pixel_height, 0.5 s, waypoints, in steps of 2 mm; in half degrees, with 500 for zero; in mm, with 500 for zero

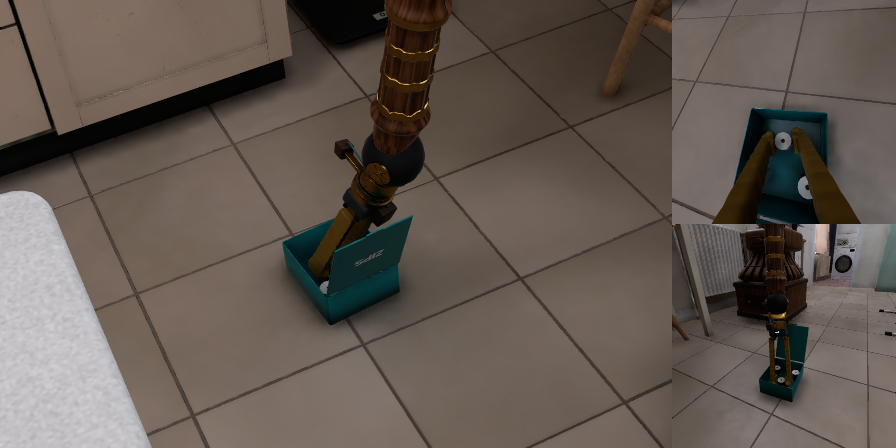R -132 1377 1368, -38 90 24, 71 11 70, 31. Camera 1416, -6 69 72, 100 9 0

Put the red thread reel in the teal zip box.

R331257019500500500513
